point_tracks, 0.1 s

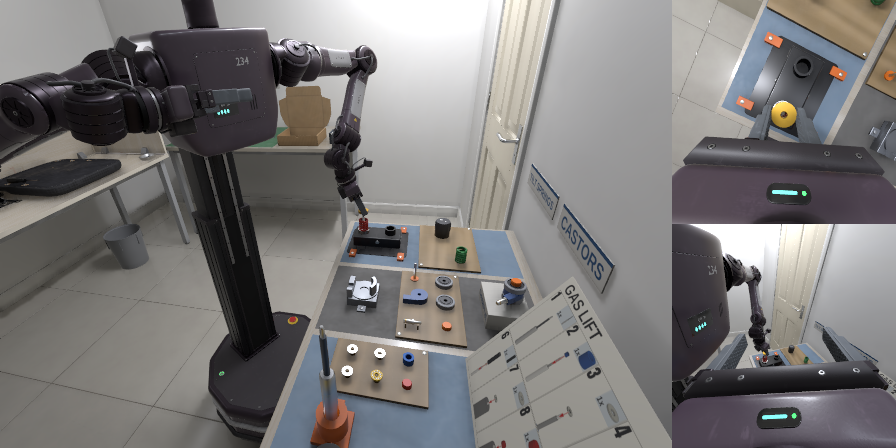R -199 -224 600, 68 -34 65, 71 8 -70, 110. L 95 -52 1158, 44 75 49, 13 48 -87, 35. Base. Camera 658, -6 -87 -49
0: (159.0, 107.9, 0.521)
1: (210.4, 106.8, 0.645)
2: (244.9, 93.8, 0.555)
10: (347.3, 180.5, 1.100)
11: (363.4, 211.8, 1.134)
12: (360.3, 204.9, 1.181)
base: (0.000, 0.000, 0.000)

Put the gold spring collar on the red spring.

0: (159.1, 108.0, 0.521)
1: (210.5, 106.8, 0.645)
2: (245.0, 93.8, 0.555)
10: (347.3, 182.2, 1.104)
11: (362.4, 211.0, 1.153)
12: (361.2, 208.5, 1.171)
